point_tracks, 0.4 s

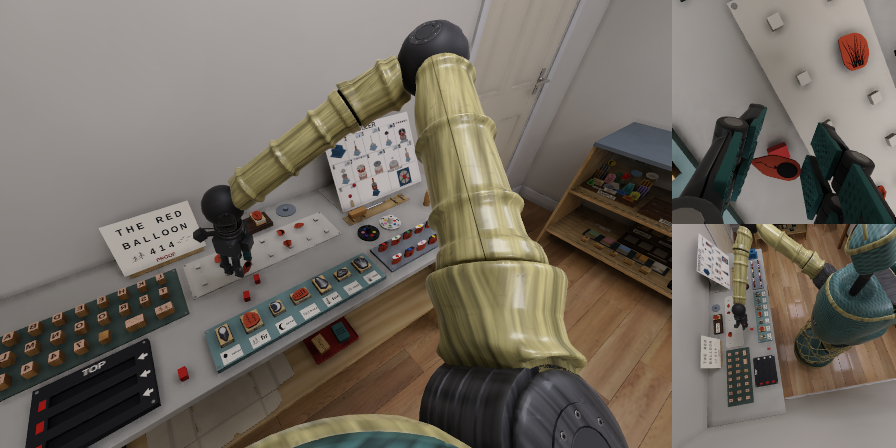R -267 105 791, -13 63 77, 21 -74 64, 41. Base. Head -40 40. Camera 682, 0 -76 -64
0: (230.4, 235.5, 0.698)
1: (232.2, 271.0, 0.771)
2: (241.8, 252.5, 0.810)
base: (0.000, 0.000, 0.000)
head: (-0.696, 0.701)

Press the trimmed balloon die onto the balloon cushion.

0: (216.8, 254.4, 0.654)
1: (225.0, 292.5, 0.722)
2: (228.5, 273.8, 0.760)
